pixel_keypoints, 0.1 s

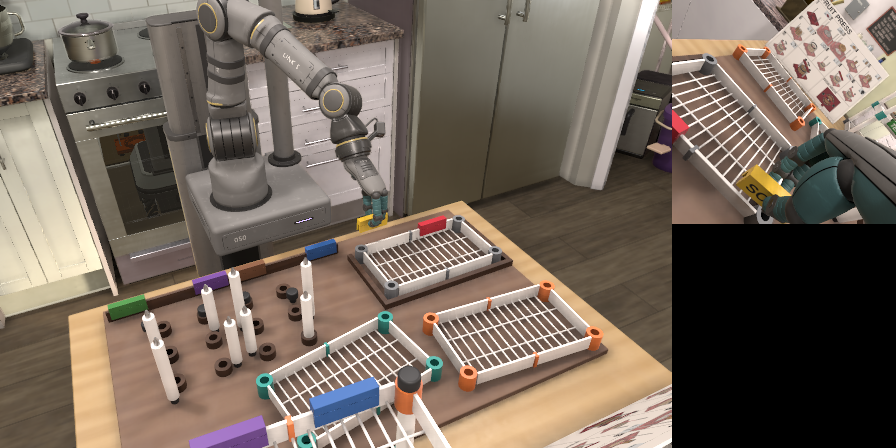R 67 -12 1004, 2 82 57, 41 51 -75, 7, tips 12 29 104, 21 48 106, 5 49 105. Base. Camera 663, -3 -82 -57

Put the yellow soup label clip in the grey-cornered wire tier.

R551419520548498516553506522t503513496i497491497m500494497 B500500500
